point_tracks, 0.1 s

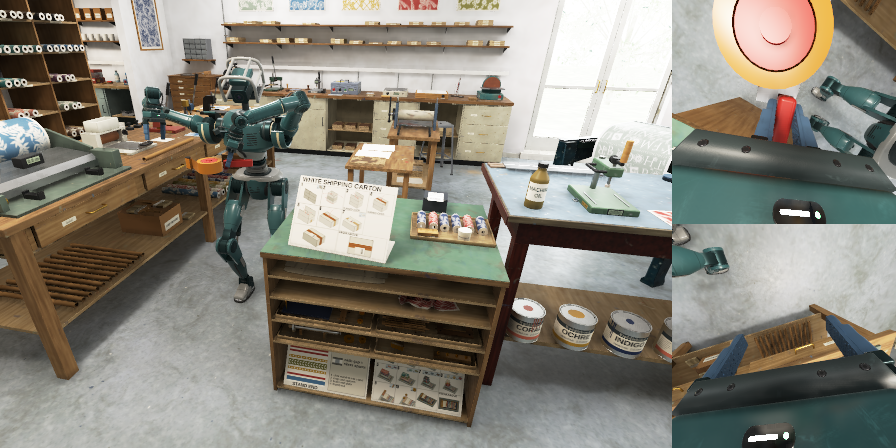R -896 -429 1873, -5 97 24, -20 22 -95, 110. L -499 -281 1752, -34 86 37, -14 -44 89, 22. Base. Camera 786, 1 -90 -44
0: (152.9, 111.2, 1.845)
1: (162.7, 136.3, 1.935)
2: (145.5, 136.5, 1.811)
10: (233.6, 138.0, 1.708)
11: (227.9, 161.1, 1.771)
12: (226.8, 163.8, 1.734)
base: (0.000, 0.000, 0.000)

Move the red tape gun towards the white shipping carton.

0: (152.9, 111.1, 1.846)
1: (162.7, 136.2, 1.936)
2: (145.5, 136.4, 1.812)
10: (233.8, 137.5, 1.709)
11: (227.5, 161.3, 1.762)
12: (227.0, 162.6, 1.743)
base: (-0.057, -0.002, 0.000)
